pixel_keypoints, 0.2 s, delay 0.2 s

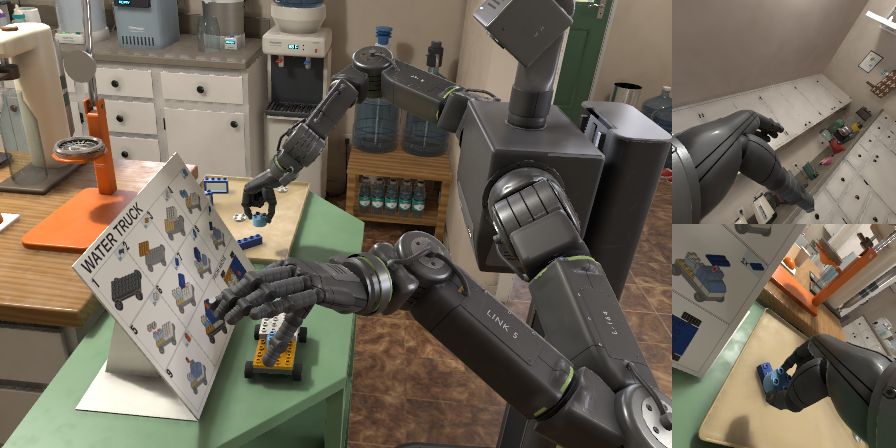R -168 -17 1279, -4 88 47, -95 -18 25, 17, tips 13 19 105, 13 60 105, 6 36 60, -9 34 54, -18 33 48. L -83 102 549, -71 66 -24, 36 63 68, 81, tips 13 10 103, 18 -89 104, 3 -90 105, -11 -90 102, -24 -88 86. Base. Camera 690, 4 -88 -47

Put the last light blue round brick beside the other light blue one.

R425445410433526416419523413t500502500i500498500m500500500r500500501l500500500 L502533500t500500500i500500500m500500500r500500500 B500500500
